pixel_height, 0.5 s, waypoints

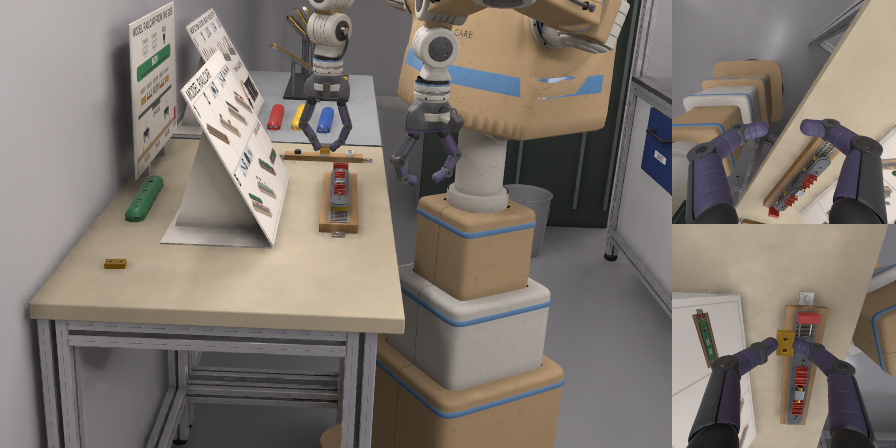R -5 461 1746, -1 100 1, 100 1 -2, 16, tips 0 -15 146, 0 18 146. L 169 442 1431, 0 100 0, -87 0 -50, 33, tips 0 25 130, 0 -24 131. Base. Camera 548, 1 34 94, 100 -4 0

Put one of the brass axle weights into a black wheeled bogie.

R340154079499500499485t500506497i500490497 L424183106500500500500t500500500i500499500 B500500500
